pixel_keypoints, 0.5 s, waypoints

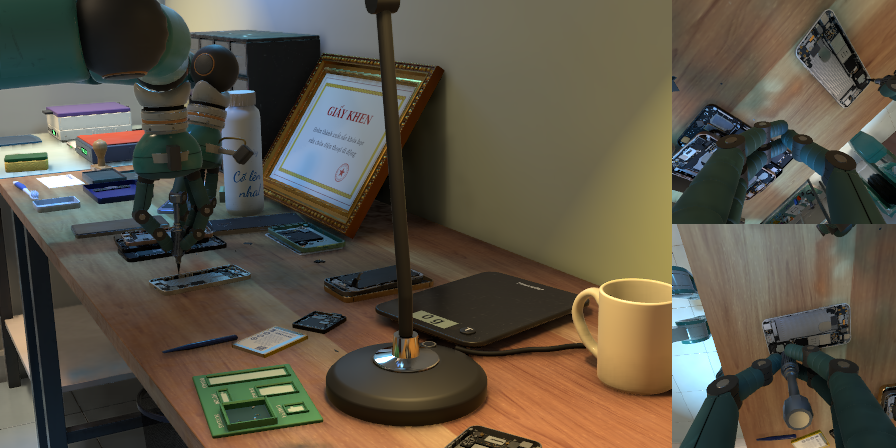R -218 21 1245, 3 97 24, 92 -12 38, 3, tips 0 -9 145, 12 9 146, -12 13 145. L -223 0 1384, -18 98 1, -34 -5 -94, 0, tips 0 6 145, 12 -4 146, -12 -3 146. Base. Camera 391, -2 -97 -25

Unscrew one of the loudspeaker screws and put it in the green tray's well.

R331391496336526493339520500t500521489i500491496m500479490 L365380500t500498499i500502499m500502500 B500500500
